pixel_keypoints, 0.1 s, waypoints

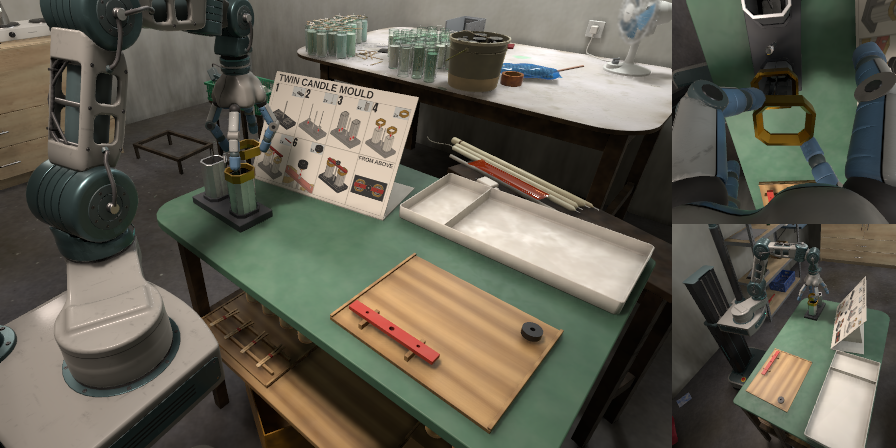R -202 -176 997, 0 83 55, 100 2 -3, 62, tips 0 -40 157, 97 0 156, 0 41 158, -98 0 155. Base. Camera 602, 0 -83 -55

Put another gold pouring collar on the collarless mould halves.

R372285561365362556394362557t500508497i500500500m500486496r500500500 B500500500
